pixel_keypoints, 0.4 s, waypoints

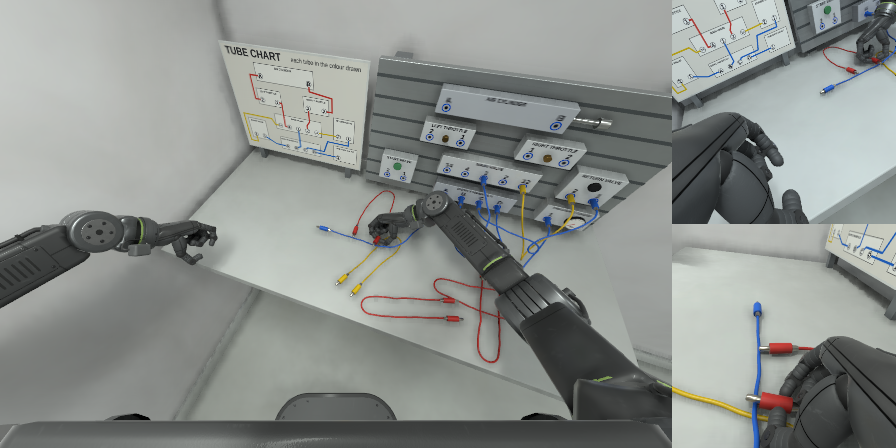R 118 48 744, -38 81 45, -68 -57 46, 4, tips 15 26 91, 16 49 92, 6 37 63, -8 34 55, -18 33 50. L -291 64 577, 34 69 63, -40 72 -57, 14, tips 14 -21 90, 14 -59 91, 5 -37 62, -8 -34 56, -18 -33 51. Base. Head 0 52. Camera 614, 0 -62 -78

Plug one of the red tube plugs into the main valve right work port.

R559471501541526504537521498t502515492i502487492m500500496r500500497l501501497 L332484501366552497378530504t500500500m500500500r500500500l500500500 B500500500 E500499
